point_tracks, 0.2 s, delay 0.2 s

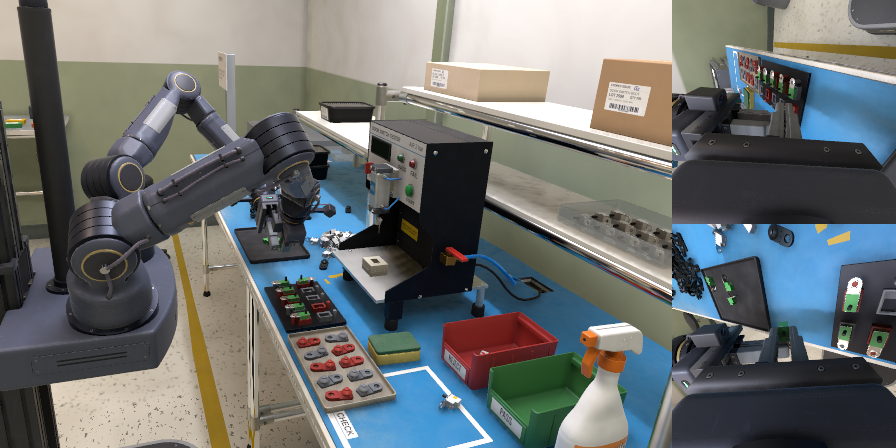R -131 51 1376, -23 59 78, 24 81 -54, 15. L -157 52 1376, 25 81 -53, -23 58 78, 1. Base. Camera 622, 5 -94 -34
0: (291.8, 214.9, 1.283)
1: (282.4, 237.4, 1.385)
2: (285.1, 248.8, 1.367)
10: (264.9, 205.9, 1.440)
11: (272.8, 245.4, 1.385)
12: (274.0, 240.9, 1.368)
base: (0.000, 0.000, 0.000)

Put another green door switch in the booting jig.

0: (291.8, 215.0, 1.283)
1: (283.0, 239.8, 1.381)
2: (284.5, 246.3, 1.370)
10: (264.7, 205.9, 1.440)
11: (272.5, 246.6, 1.389)
12: (274.4, 239.5, 1.364)
